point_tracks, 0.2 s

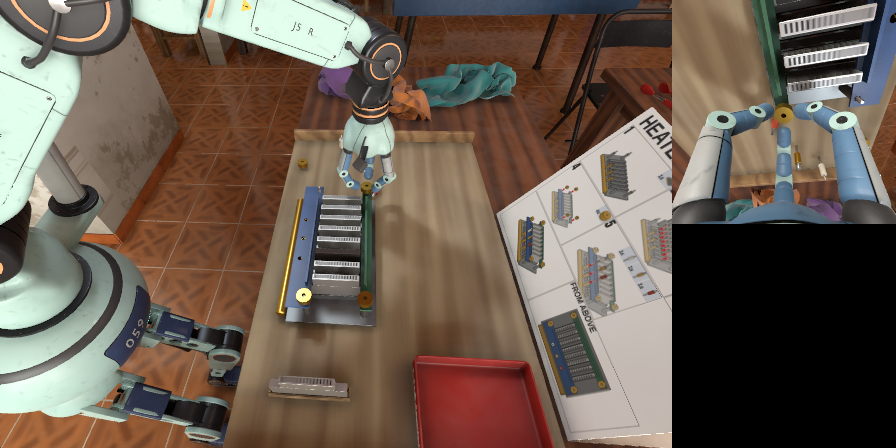R 62 -87 670, 4 64 77, -73 -51 45, 27, tips 0 -22 146, 19 11 147, -18 11 147. Base. Camera 566, -3 -63 -77
0: (368.2, 128.8, 0.578)
1: (375.0, 185.1, 0.660)
2: (356.9, 174.7, 0.681)
3: (0.000, -0.022, 0.146)
4: (0.019, 0.011, 0.147)
5: (-0.018, 0.011, 0.147)
base: (0.000, 0.000, 0.000)

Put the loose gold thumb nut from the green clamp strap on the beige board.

0: (368.2, 130.7, 0.581)
1: (371.7, 188.5, 0.660)
2: (360.0, 174.3, 0.687)
3: (0.000, -0.021, 0.147)
